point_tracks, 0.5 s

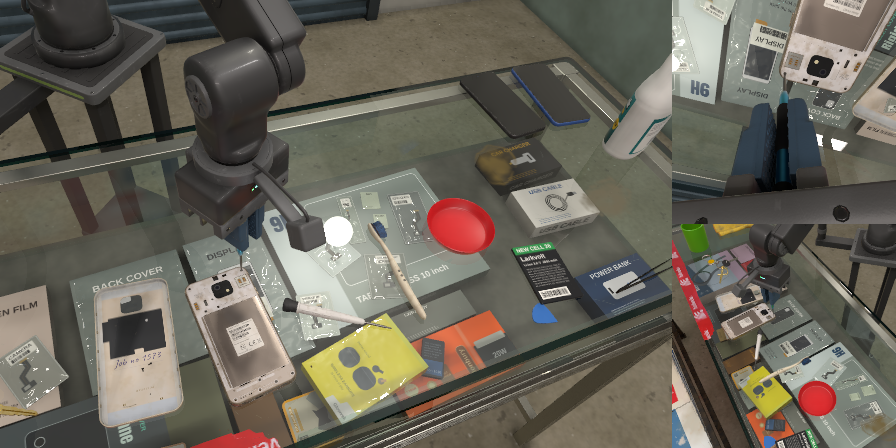R -102 4 552, -10 61 79, -58 60 -54, 10. Camera 537, 10 -61 -79
0: (231.8, 143.1, 0.458)
1: (247.6, 218.1, 0.560)
2: (228.0, 235.5, 0.544)

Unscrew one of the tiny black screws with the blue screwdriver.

0: (232.4, 147.6, 0.462)
1: (240.2, 221.7, 0.563)
2: (236.4, 237.5, 0.550)
